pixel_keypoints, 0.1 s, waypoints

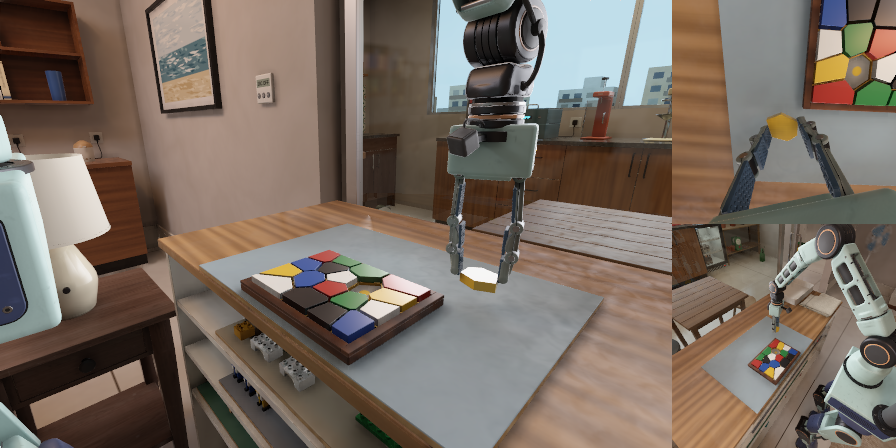R 200 52 478, 2 96 29, -86 -13 49, 47. Base. Camera 271, -2 -96 -29

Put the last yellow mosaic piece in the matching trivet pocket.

R621425515635552545592552483 B501500500
